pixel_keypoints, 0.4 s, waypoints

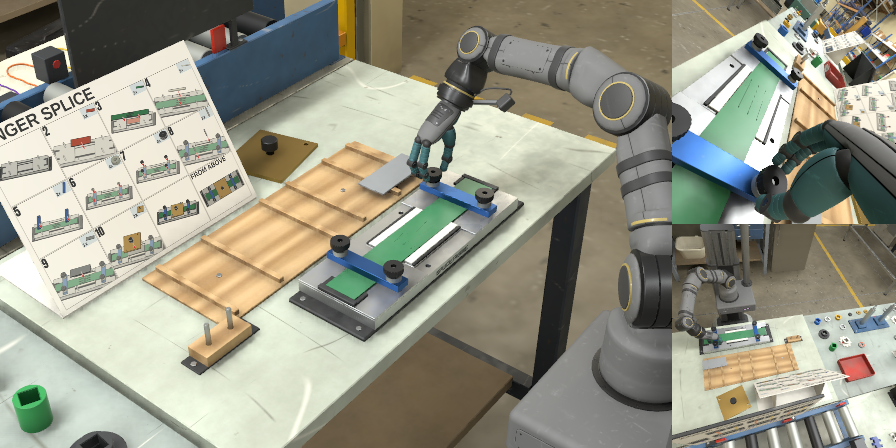R 167 -93 1644, 3 81 58, -82 35 -45, 31, tips 13 17 105, 20 61 106, 6 61 105. Base. Camera 953, -2 -81 -58

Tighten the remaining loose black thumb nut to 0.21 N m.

R598330502602418499589426505t501519496i499488498m499489498 B500500500
